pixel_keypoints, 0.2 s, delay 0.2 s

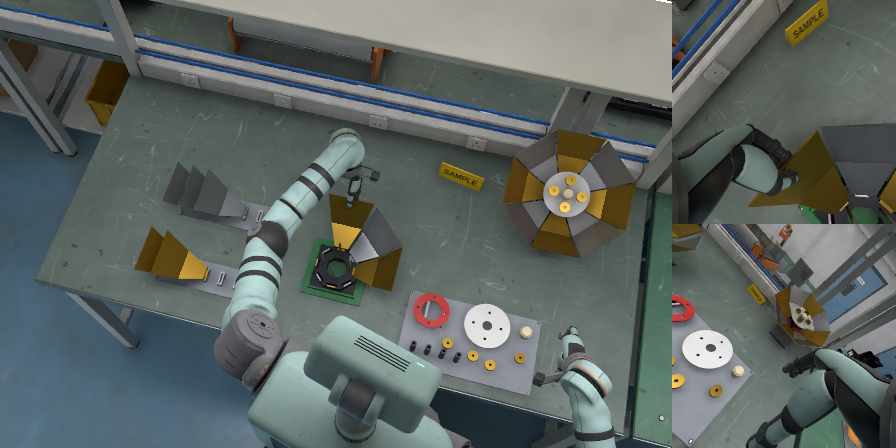R 483 283 1528, 2 41 91, 26 -88 39, 81, tips 13 -10 103, 17 85 106, 3 88 105. L 37 -52 1778, -14 89 44, -25 40 -88, 0, tips 13 -32 104, 20 -44 105, 6 -44 105. Base. Camera 1718, -1 -41 -91

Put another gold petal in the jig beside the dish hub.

R738673500719729500725662500t500500500i500503499 L521404504513473504515468504t501492497i500503498m500504498
